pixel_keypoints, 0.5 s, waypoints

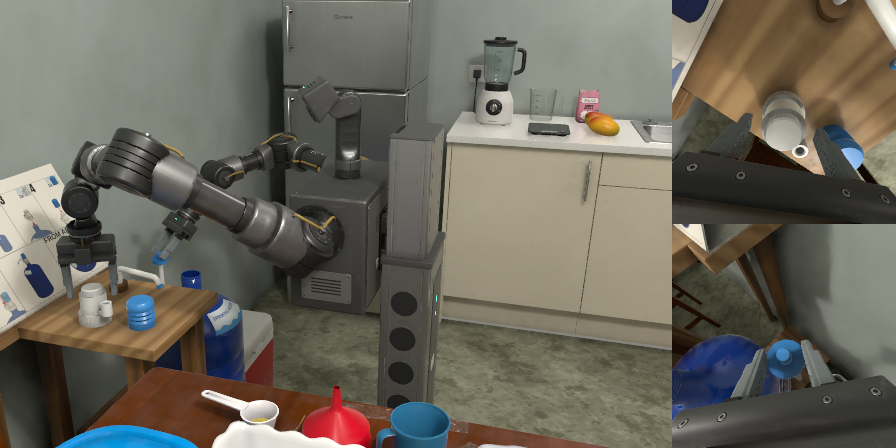R -515 84 1903, -55 81 -19, -63 -26 73, 45. L -527 143 1407, -1 94 33, 99 -5 16, 80. Base. Camera 1458, 1 -94 -33

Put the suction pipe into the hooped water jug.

R349492500328545502321537498 L251520500278595499236599501 B500500500
